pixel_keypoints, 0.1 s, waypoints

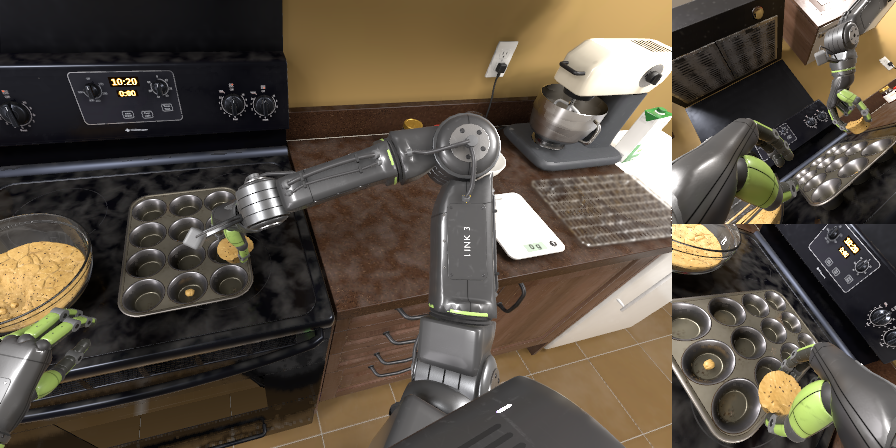R -201 46 697, -8 67 73, -64 -60 48, 46, tips 15 16 125, 24 77 125, 6 77 125, -10 41 62, -21 40 56. L -377 164 521, 8 -20 98, -16 96 21, 23, tips 15 -28 124, 23 -66 125, 6 -65 125, -10 -40 66, -21 -39 60. Camera 1570, 10 -68 -73

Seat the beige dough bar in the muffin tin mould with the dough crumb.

R334499437358579446343548444t500501500i500499500m500499499r500500501l501499502 L166740501247680500247646502t500500499i500500500m500500500r500500498l500500499
